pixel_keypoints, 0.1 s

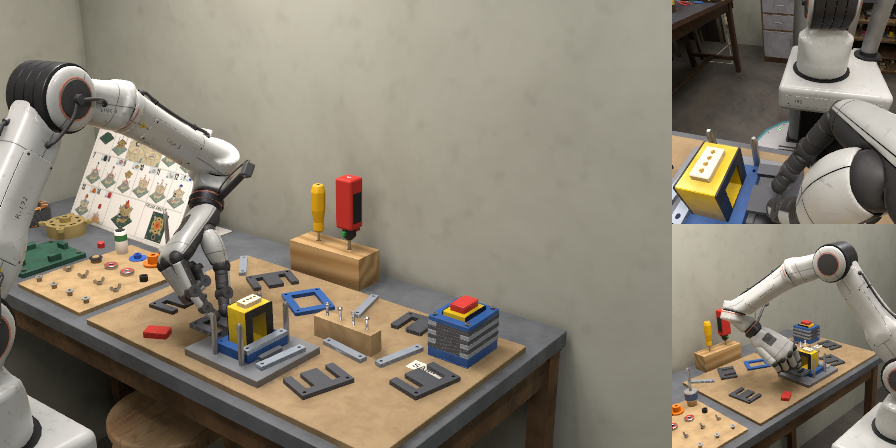R -207 149 1466, 42 91 -6, -71 29 -64, 0, tips 19 54 177, 24 80 179, 9 64 89, -14 61 79, -31 59 72. Base. Camera 1496, -2 -94 -33

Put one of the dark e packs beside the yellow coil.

R358535498390624496380630497t504519494i502482493m500500500r499500500l501500500 B500500500
